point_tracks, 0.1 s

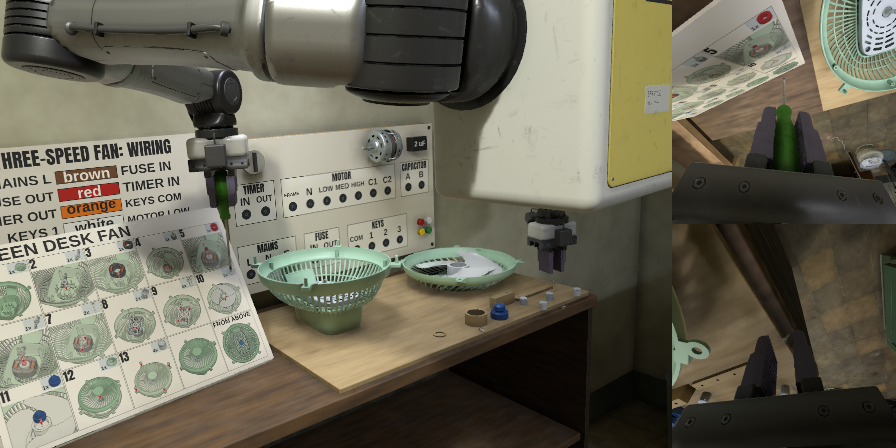R 496 96 1293, 6 98 20, 95 -12 30, 20. L -190 -43 948, 6 98 20, 100 -8 6, 19. Base. Camera 431, -6 -98 -20
0: (551.2, 213.6, 1.269)
1: (543.3, 266.1, 1.287)
2: (557.6, 263.6, 1.299)
10: (215.1, 125.5, 0.924)
11: (234.3, 196.8, 0.949)
12: (210.7, 198.5, 0.946)
base: (0.000, 0.000, 0.000)

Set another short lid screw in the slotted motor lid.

0: (550.1, 213.8, 1.268)
1: (540.5, 265.3, 1.294)
2: (558.3, 264.7, 1.290)
10: (215.1, 125.4, 0.924)
11: (231.9, 196.8, 0.949)
12: (212.9, 198.2, 0.947)
